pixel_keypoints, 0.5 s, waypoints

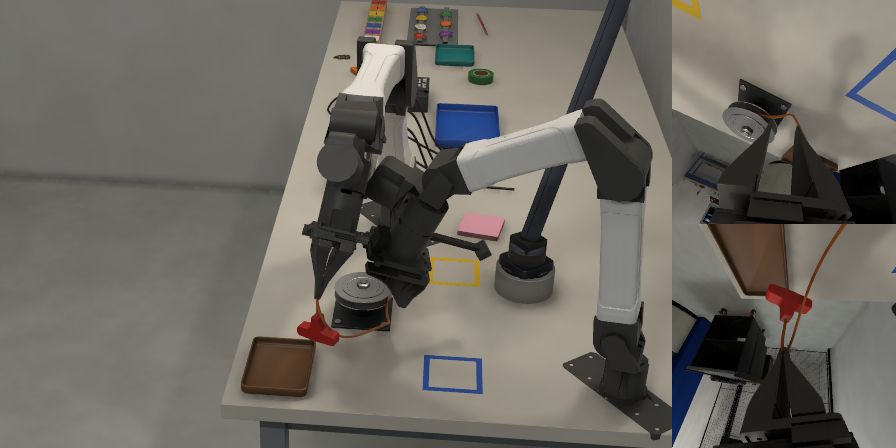R -25 98 1622, -22 97 -11, 97 23 10, 2. L 107 112 1776, -38 71 59, 7 66 -75, 30. Camera 1037, 1 -87 -49

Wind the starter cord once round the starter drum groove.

R495484494470602492482606492 L600520498570618498566584498
